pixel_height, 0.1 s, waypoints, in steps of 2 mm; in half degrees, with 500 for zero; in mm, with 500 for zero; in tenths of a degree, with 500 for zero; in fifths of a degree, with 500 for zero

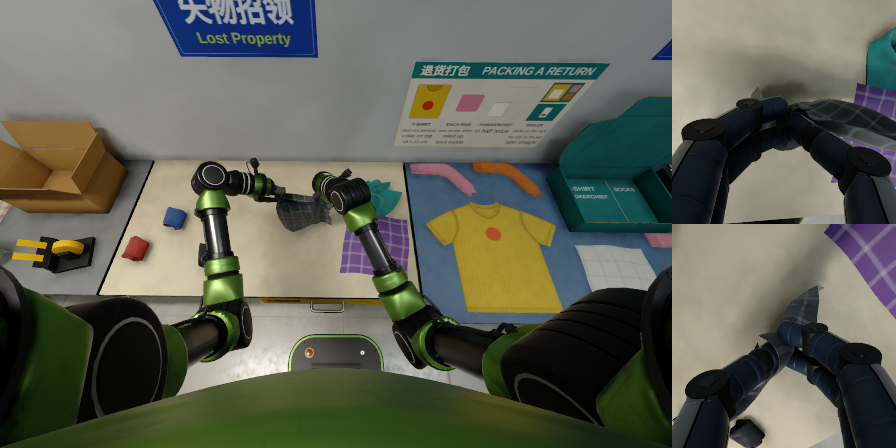R -40 714 468, -12 94 31, 68 31 -67, 0, tips 0 -3 146, 12 4 147, -12 6 147. L -193 715 479, 20 91 35, 97 -23 3, 0, tips 0 7 145, 12 -6 147, -12 -5 146. Base. Head 0 62. Camera 1754, 0 88 47, 100 0 0

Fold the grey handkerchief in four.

R322203513500494501500t500522486i500482490m500482491 L275200513500500500501t500487494i500511495m500509496 B500500500 E501500
